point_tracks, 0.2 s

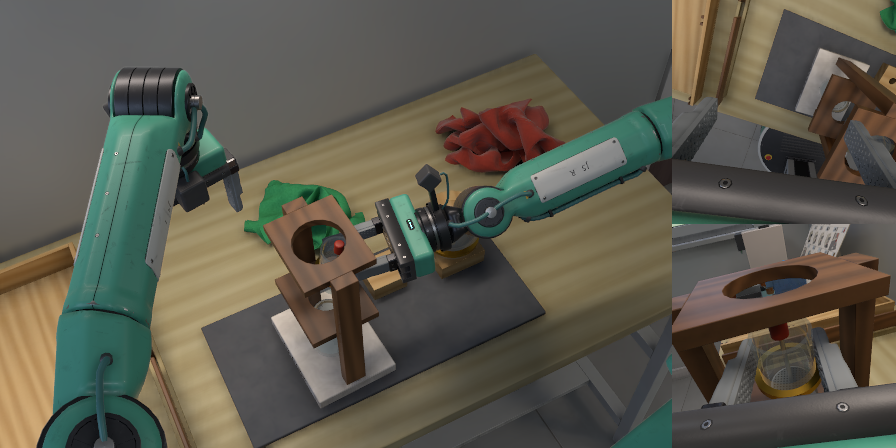R 2 48 1157, -95 31 -4, -27 -75 60, 47. L -176 0 1052, 6 61 79, 81 -49 31, 110. Camera 1179, -6 -61 -79
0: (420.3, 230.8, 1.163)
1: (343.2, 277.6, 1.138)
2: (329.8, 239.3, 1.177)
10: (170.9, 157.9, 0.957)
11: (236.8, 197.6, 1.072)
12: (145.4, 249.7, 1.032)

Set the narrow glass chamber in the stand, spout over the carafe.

0: (409.6, 235.8, 1.162)
1: (331.5, 280.9, 1.138)
2: (319.7, 245.8, 1.175)
10: (171.2, 157.9, 0.957)
11: (237.0, 197.6, 1.072)
12: (145.5, 249.6, 1.032)
